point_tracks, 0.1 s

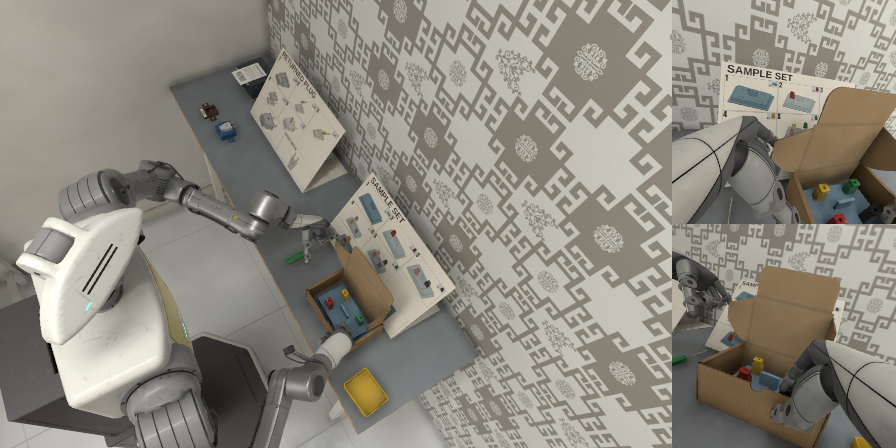R -7 312 1321, -6 -4 100, 82 -57 3, 11, tips 15 31 135, 17 69 135, 7 47 81, -11 43 71. L -31 84 1349, 32 87 37, -84 45 -32, 73, tips 9 10 133, 16 -112 134, 6 -47 80, -11 -44 71. Base. Camera 1386, 8 -47 -88
0: (335.4, 342.3, 1.202)
1: (328.5, 332.9, 1.321)
2: (337.1, 326.8, 1.322)
3: (0.015, 0.031, 0.135)
4: (0.017, 0.069, 0.135)
5: (0.007, 0.047, 0.081)
6: (-0.011, 0.043, 0.071)
10: (310.8, 215.7, 1.304)
11: (311.2, 258.4, 1.334)
12: (337.6, 243.8, 1.364)
13: (0.009, 0.010, 0.133)
14: (0.016, -0.112, 0.134)
15: (0.006, -0.047, 0.080)
16: (-0.011, -0.044, 0.071)
base: (0.000, 0.000, 0.000)

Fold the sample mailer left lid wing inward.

0: (335.2, 343.0, 1.207)
1: (328.3, 333.6, 1.326)
2: (336.9, 327.5, 1.327)
3: (0.015, 0.031, 0.134)
4: (0.017, 0.070, 0.135)
5: (0.007, 0.047, 0.080)
6: (-0.011, 0.043, 0.070)
10: (310.9, 215.9, 1.304)
11: (311.3, 258.5, 1.334)
12: (337.7, 244.0, 1.363)
14: (0.017, -0.112, 0.135)
15: (0.006, -0.047, 0.081)
16: (-0.011, -0.044, 0.070)
